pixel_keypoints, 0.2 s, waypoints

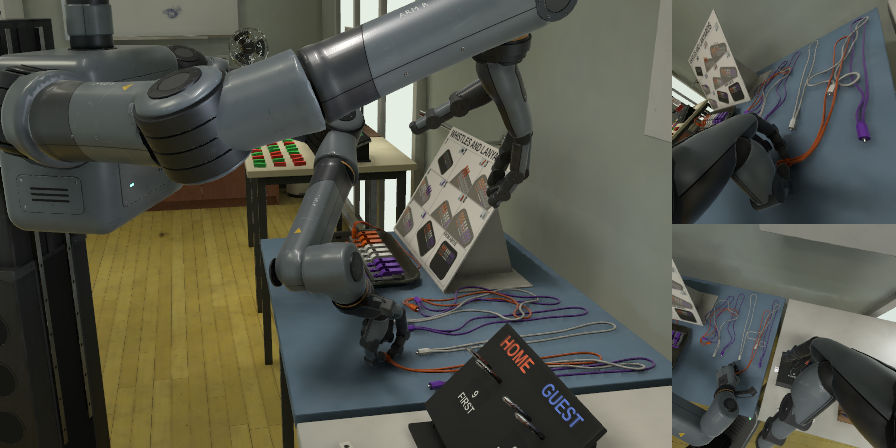R 148 -83 838, -56 61 56, 80 57 18, 96, tips 17 -13 122, 29 106 123, 6 107 125, -18 107 121. L 80 220 1142, 3 95 32, -59 28 -76, 0, tips 17 -34 107, 25 -55 109, 6 -44 65, -13 -42 58. Base. Camera 558, -1 -95 -30

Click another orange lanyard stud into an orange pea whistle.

R693286500584353500659437499t500500500i500500500m500500500r500500500 L537601510533705508542696511t501496498i500505498m500500500r500502502 B500500500
